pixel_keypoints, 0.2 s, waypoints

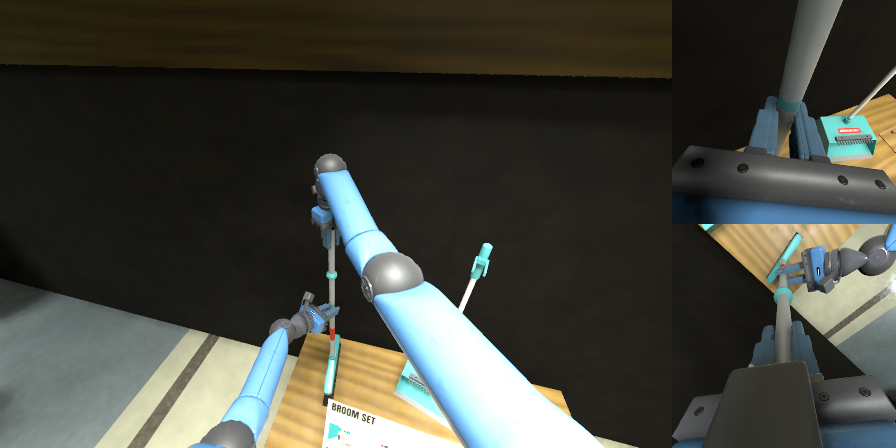R -14 52 756, 0 82 57, -77 36 -53, 18. L -11 304 931, 66 -6 75, 70 41 -58, 18. Base. Head 0 34. Camera 1221, 0 -82 -57

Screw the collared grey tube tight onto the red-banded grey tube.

R494472501497523494491527508 L471642500498628506494622495 B500500500 E501500
